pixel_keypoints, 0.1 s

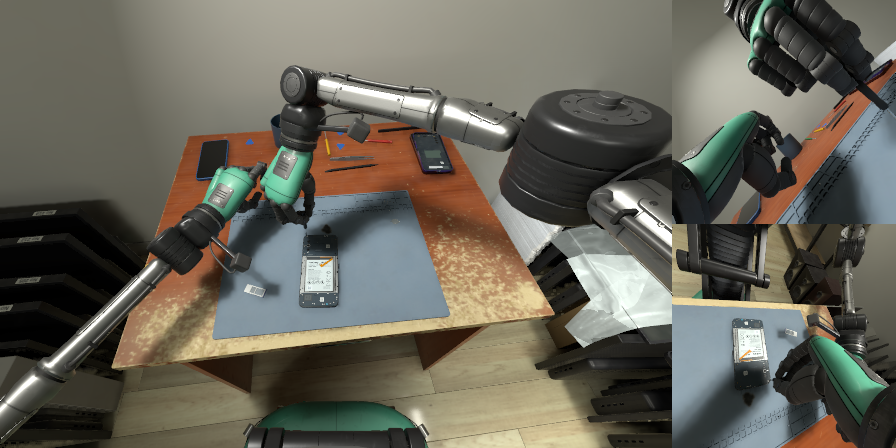R -60 -15 530, 15 52 84, -59 73 -34, 0, tips 16 37 124, 21 50 122, 4 48 119, -9 33 67, -19 34 62. L -159 -82 605, 24 -20 95, -37 89 28, 10, tips 17 -29 107, 18 -65 108, 7 -44 74, -10 -41 65, -21 -40 59. Base. Head 0 44. Camera 1258, 0 -60 -80

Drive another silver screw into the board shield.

R448422498471480498464491498t500507498i500497499m501498499r500499501l500500500 L393450500424450498428435502i500500500m500500500r500500500l500500500 B500500500 E500500
